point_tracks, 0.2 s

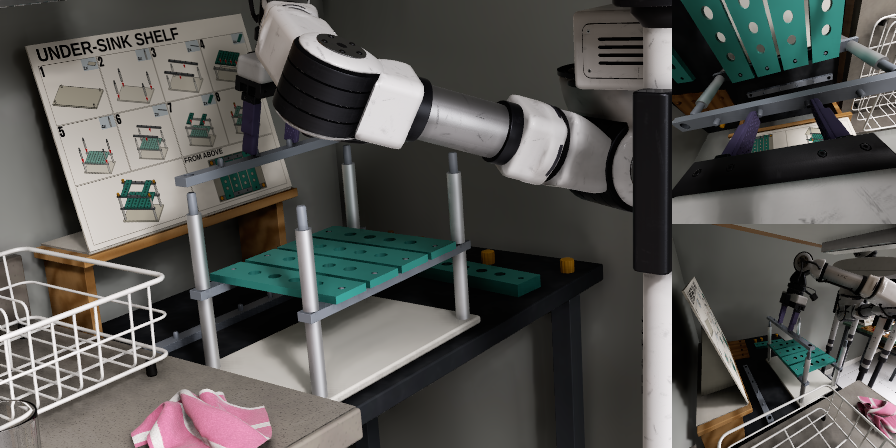R -88 -117 1485, -11 90 42, -65 25 -72, 72. Base. Camera 1406, -9 -96 -25
0: (278.1, 52.9, 1.434)
1: (293.3, 131.0, 1.518)
2: (246.8, 144.4, 1.452)
base: (0.000, 0.000, 0.000)

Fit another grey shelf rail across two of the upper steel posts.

0: (278.2, 55.2, 1.434)
1: (291.1, 133.9, 1.514)
2: (249.4, 146.0, 1.455)
